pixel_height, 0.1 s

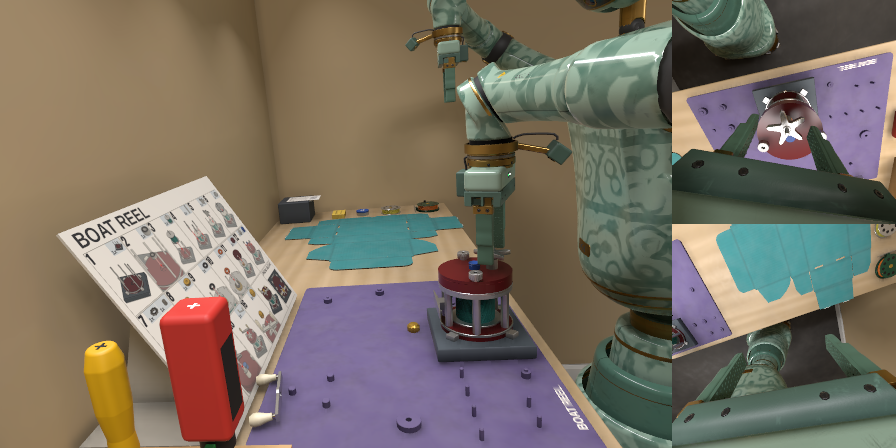R 276 -12 1112, 0 100 0, 19 0 98, 110. L 207 209 617, 0 100 1, -50 0 -86, 68. Base. Camera 358, -2 24 97, 100 10 0

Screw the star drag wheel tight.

L490247149500443500500 B500500500
